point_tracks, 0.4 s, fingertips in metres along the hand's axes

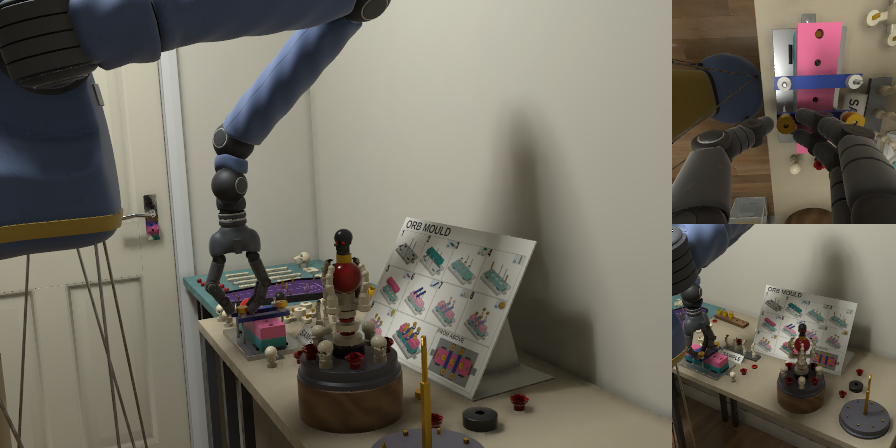R -210 176 1569, 7 99 16, 95 -11 28, 26, tips 0 -25 176, 15 24 178, -15 23 178. Base. Camera 505, -5 -99 -15
0: (234.5, 249.8, 1.550)
1: (229.0, 304.7, 1.563)
2: (249.6, 301.8, 1.575)
3 thumb: (0.000, -0.025, 0.176)
4 index: (0.015, 0.024, 0.178)
5 middle: (-0.015, 0.023, 0.178)
base: (0.000, 0.000, 0.000)

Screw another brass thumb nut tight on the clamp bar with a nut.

0: (234.7, 250.1, 1.548)
1: (232.6, 305.3, 1.558)
2: (245.8, 301.9, 1.579)
3 thumb: (0.000, -0.018, 0.176)
4 index: (0.015, 0.018, 0.178)
5 middle: (-0.015, 0.016, 0.178)
